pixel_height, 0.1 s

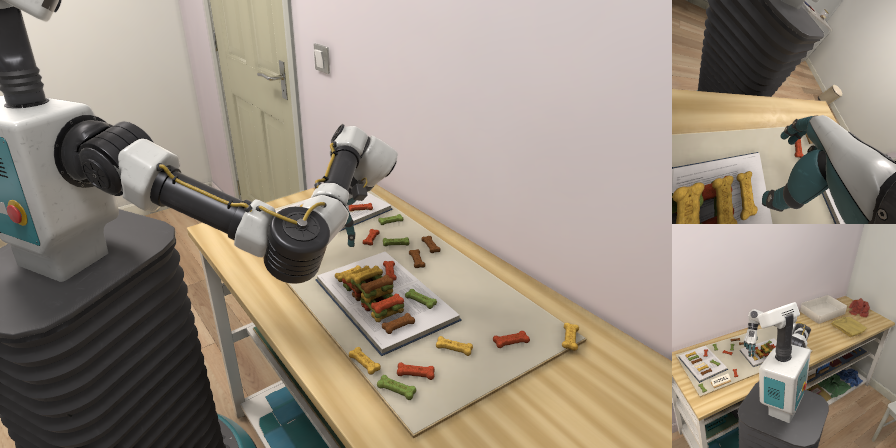R -42 619 980, 0 100 0, -98 0 20, 79, tips 15 0 124, 24 94 125, 7 93 125, -10 40 66, -22 39 60. Base. Camera 734, -2 51 86, 100 5 0

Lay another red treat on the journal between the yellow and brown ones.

R330240115500500500501t500500500i500500500m500500500r500500500l500500499 B493489500
